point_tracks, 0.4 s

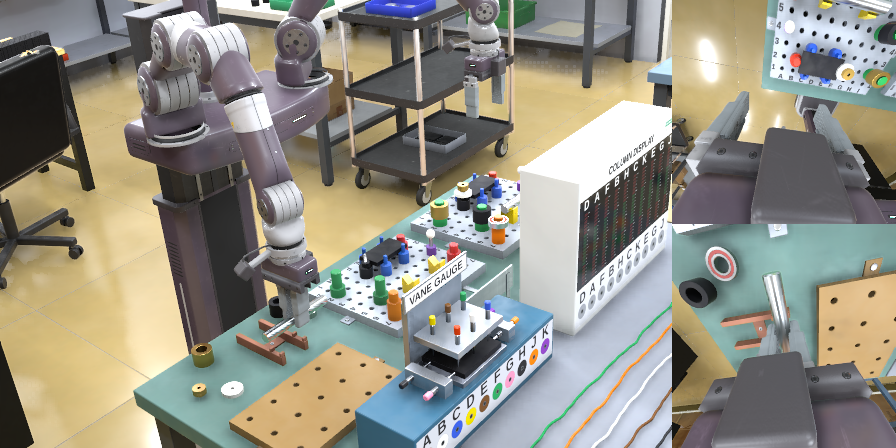R -71 164 1501, 10 89 45, 74 24 -63, 18. L 344 -273 1945, 9 88 46, -67 40 -63, 94. Base. Camera 892, -10 -89 -46
0: (286.9, 256.2, 1.447)
1: (287.6, 311.9, 1.512)
2: (302.8, 318.4, 1.489)
10: (483.8, 53.2, 1.890)
11: (470.4, 111.9, 1.909)
12: (498.0, 96.6, 1.981)
base: (0.000, 0.000, 0.000)

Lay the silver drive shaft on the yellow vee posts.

0: (328.1, 225.3, 1.475)
1: (330.6, 282.3, 1.536)
2: (339.0, 285.5, 1.523)
10: (484.2, 53.3, 1.891)
11: (470.8, 112.0, 1.910)
12: (498.3, 96.8, 1.982)
